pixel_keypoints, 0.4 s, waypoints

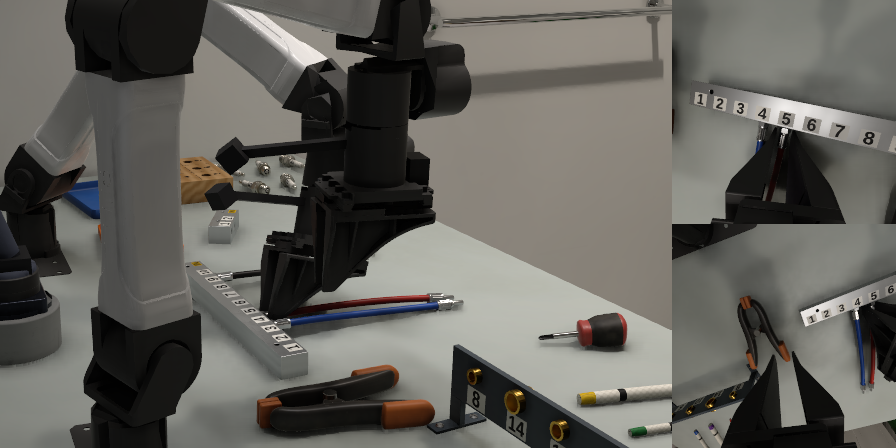R -10 48 1045, -4 96 29, -30 -29 91, 21. L -73 97 1224, -16 99 -5, -46 -3 89, 19. Camera 1278, 2 -95 -30

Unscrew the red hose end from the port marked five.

R493389500496587498481564502 L432486544430640502441618505
